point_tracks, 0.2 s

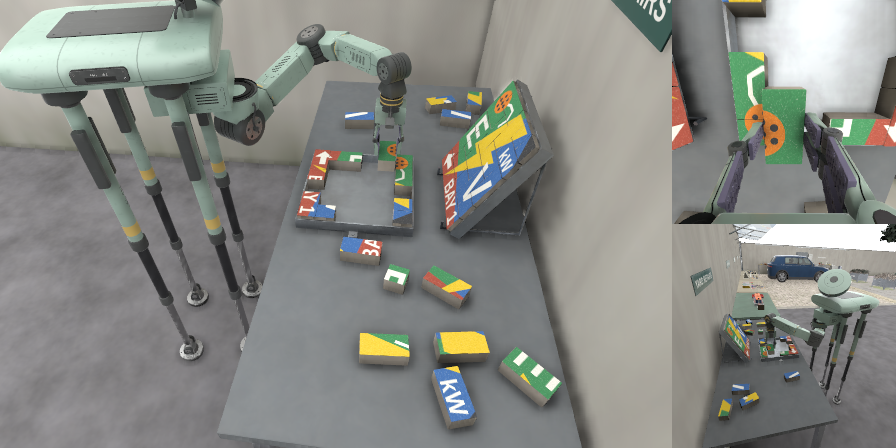R 155 -230 1291, 2 71 70, -99 -8 10, 51. Base. Camera 858, -2 -71 -71
0: (389.6, 110.4, 1.206)
1: (398.6, 146.9, 1.287)
2: (375.0, 145.5, 1.295)
base: (0.000, 0.000, 0.000)

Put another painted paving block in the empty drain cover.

0: (388.1, 113.6, 1.214)
1: (396.5, 149.5, 1.294)
2: (375.6, 148.5, 1.302)
